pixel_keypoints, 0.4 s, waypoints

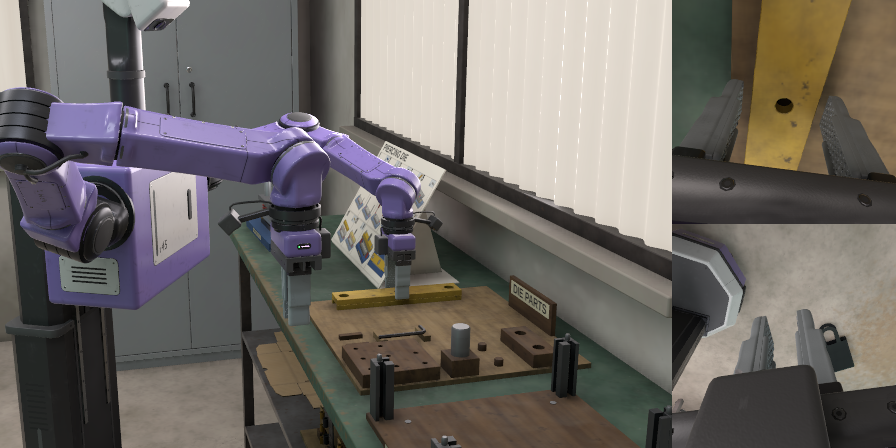R -55 122 1198, 0 97 25, 28 24 -93, 22. L 128 134 1824, 0 97 24, 23 24 -94, 63. Base. Camera 1404, 0 -97 -25

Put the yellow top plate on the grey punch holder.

R458505500 L560522502 B500500500
